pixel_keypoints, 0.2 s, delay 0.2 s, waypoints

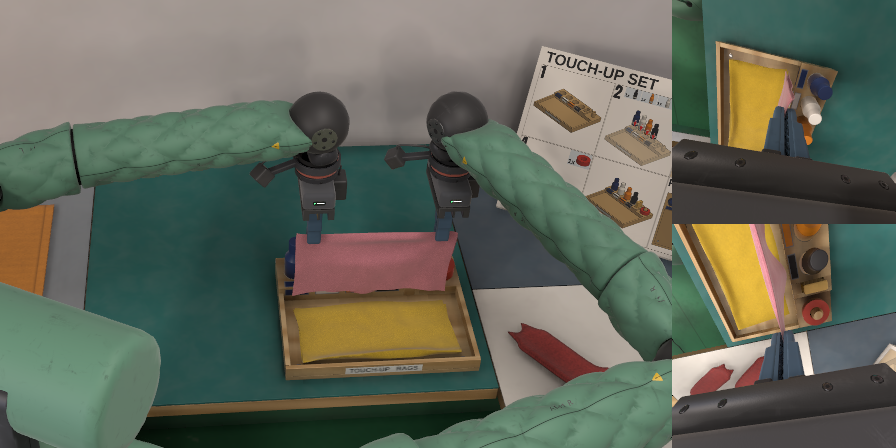R 165 11 1746, -5 76 65, -10 -65 75, 2. L -34 15 1722, -5 76 65, -10 -65 75, 2. Base. Camera 2127, 5 -76 -65

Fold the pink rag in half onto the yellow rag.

R611427504605524503602507505 L480431504476514505477531503 B500500501
